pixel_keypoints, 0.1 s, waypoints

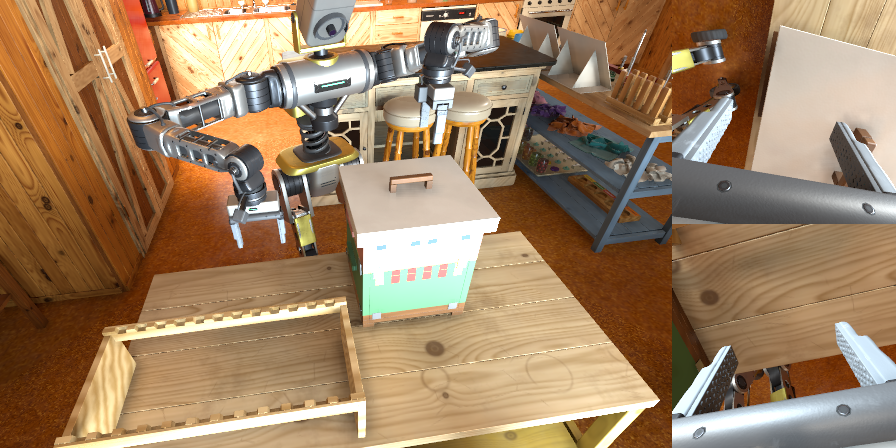R -179 37 899, 4 79 62, -99 12 -8, 90. L 234 -231 930, 4 79 61, 13 60 -79, 90. Base. Camera 821, -4 -79 -62

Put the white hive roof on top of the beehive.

done
